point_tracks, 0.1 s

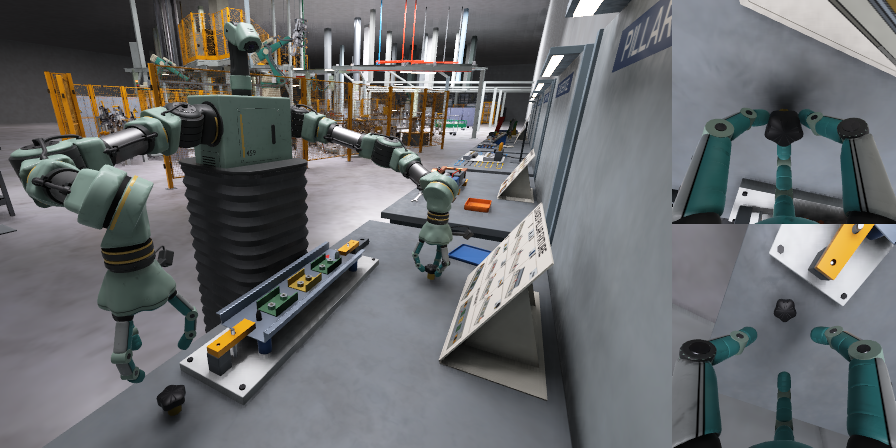R -281 194 495, 0 94 33, 88 16 -44, 69, tips 0 -43 147, 37 21 147, -37 22 146. L 291 134 981, -1 94 33, 37 31 -88, 37, tips 0 27 147, 23 -14 147, -23 -13 146. Base. Camera 492, 1 -94 -33
0: (135.2, 280.7, 0.455)
1: (133.4, 340.8, 0.515)
2: (170.6, 360.1, 0.475)
3: (0.000, -0.043, 0.147)
4: (0.037, 0.021, 0.147)
5: (-0.037, 0.022, 0.146)
10: (435.3, 230.0, 0.941)
11: (437.1, 271.3, 0.956)
12: (425.2, 263.2, 1.006)
13: (0.000, 0.027, 0.147)
14: (0.023, -0.014, 0.147)
15: (-0.023, -0.013, 0.146)
base: (0.000, 0.000, 0.000)

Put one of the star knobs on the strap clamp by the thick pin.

0: (135.0, 280.4, 0.455)
1: (133.4, 340.6, 0.515)
2: (170.3, 359.7, 0.476)
4: (0.037, 0.022, 0.147)
10: (429.5, 212.7, 0.931)
11: (430.8, 253.4, 0.954)
12: (420.1, 248.3, 0.989)
13: (0.000, 0.017, 0.144)
14: (0.010, -0.004, 0.141)
15: (-0.012, -0.007, 0.142)
